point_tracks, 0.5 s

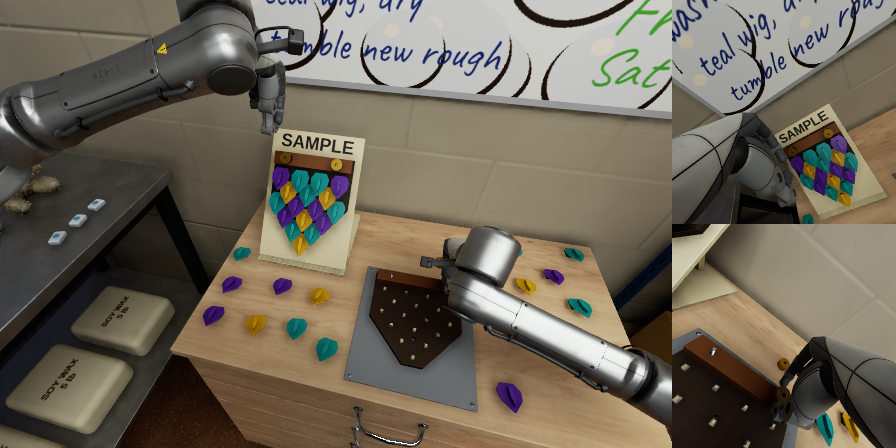R 242 122 726, 1 73 68, 21 -67 71, 15, tips 15 28 135, 17 70 135, 7 49 68, -11 46 60. L -105 -169 571, 0 72 69, -9 69 -72, 5, tips 17 -35 122, 19 -66 124, 7 -47 80, -11 -44 71. Base. Camera 635, 0 -72 -69
0: (458.3, 240.6, 0.644)
1: (445.1, 284.9, 0.713)
2: (444.6, 272.2, 0.738)
3: (0.015, 0.028, 0.135)
4: (0.017, 0.070, 0.135)
5: (0.007, 0.049, 0.068)
6: (-0.011, 0.046, 0.060)
10: (264.0, 50.0, 0.488)
11: (272.7, 128.6, 0.562)
12: (276.0, 121.8, 0.579)
13: (0.017, -0.035, 0.122)
14: (0.019, -0.066, 0.124)
15: (0.007, -0.047, 0.080)
16: (-0.011, -0.044, 0.071)
base: (0.000, 0.000, 0.000)

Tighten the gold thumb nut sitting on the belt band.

0: (459.9, 240.4, 0.642)
1: (453.5, 282.5, 0.715)
2: (439.0, 274.1, 0.732)
3: (0.015, 0.029, 0.134)
4: (0.017, 0.071, 0.135)
10: (265.0, 49.7, 0.486)
11: (273.6, 128.5, 0.561)
12: (276.8, 121.7, 0.578)
15: (0.007, -0.047, 0.081)
